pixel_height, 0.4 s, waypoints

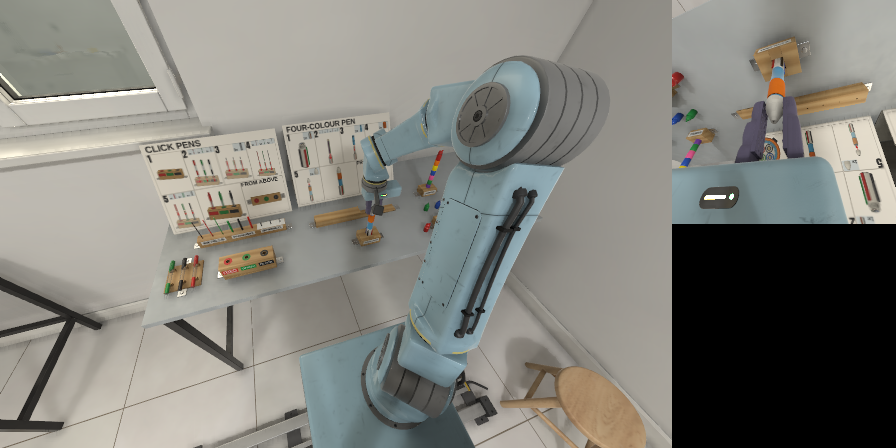R 103 467 494, 0 100 0, -97 0 -23, 19. Camera 611, 0 73 68, 100 0 0

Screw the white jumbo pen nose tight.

R369208142500544500481
